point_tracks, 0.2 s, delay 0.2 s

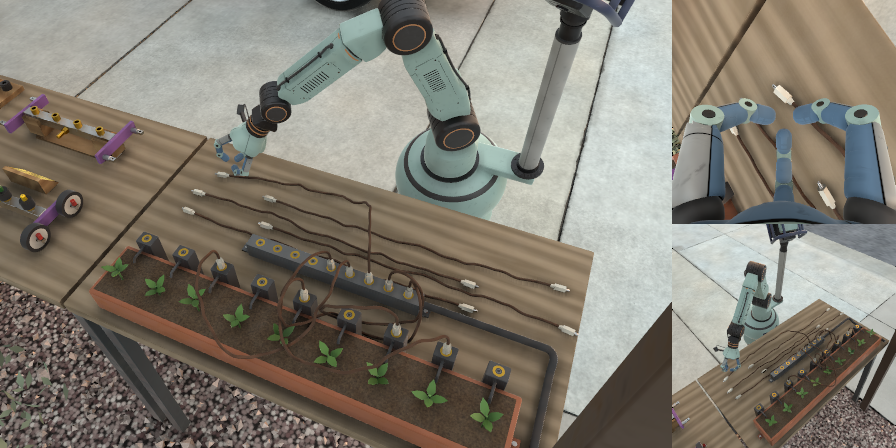R -277 -161 1455, -54 49 69, 84 41 36, 22, tips 0 -19 133, 17 10 133, -16 9 133. Base. Camera 1908, -3 -64 -77
0: (250.1, 135.1, 1.373)
1: (223.4, 158.7, 1.447)
2: (237.7, 165.8, 1.463)
3: (0.000, -0.019, 0.133)
4: (0.017, 0.010, 0.133)
5: (-0.016, 0.009, 0.133)
base: (0.000, 0.000, 0.000)

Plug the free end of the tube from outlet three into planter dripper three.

0: (248.9, 137.8, 1.381)
1: (222.3, 161.2, 1.455)
2: (236.7, 168.2, 1.471)
4: (0.016, 0.009, 0.132)
